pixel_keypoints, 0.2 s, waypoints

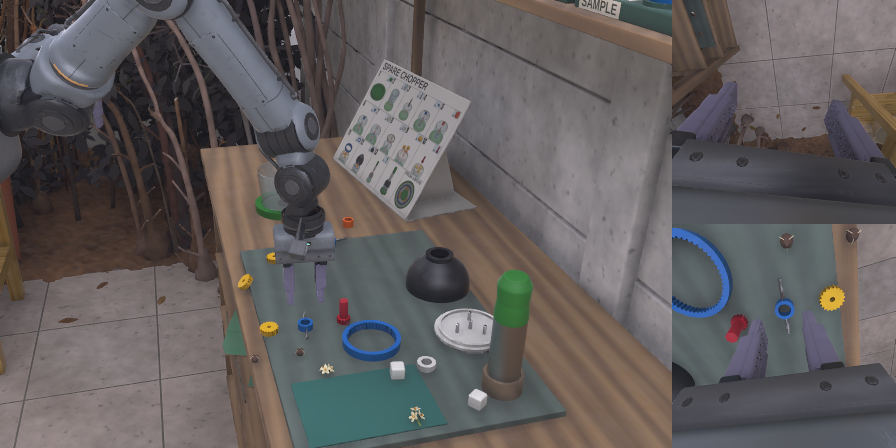R -52 117 1185, 0 89 45, -99 6 -12, 39. L -656 -260 1808, 0 89 45, -100 -1 2, 94. Base. Camera 716, 0 -89 -45

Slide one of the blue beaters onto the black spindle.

R467507501486600500451604501 B500500500
